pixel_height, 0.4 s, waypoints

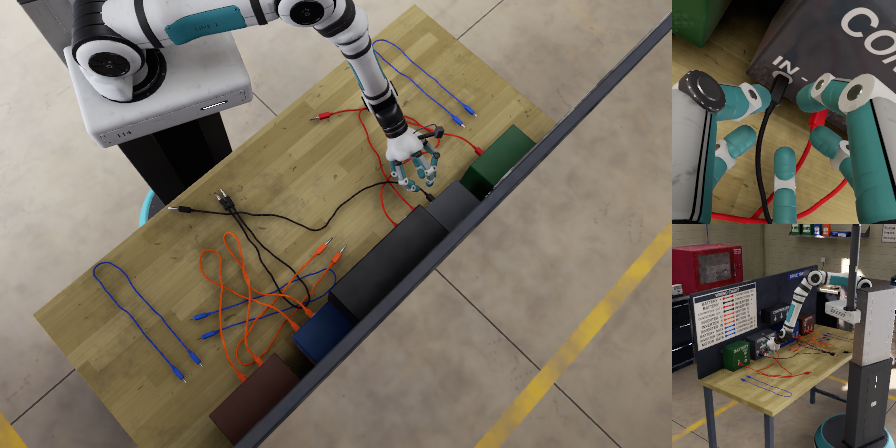R 269 1258 530, 50 65 -57, -85 24 -47, 42, tips 0 -29 146, 27 -9 146, 17 24 146, -17 24 146, -28 -10 146. Base. Camera 1351, 4 95 31, 100 -4 0

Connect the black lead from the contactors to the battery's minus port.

R420176100500500500503t500499501i502499501m502501501r499500500l499500500 B500500500
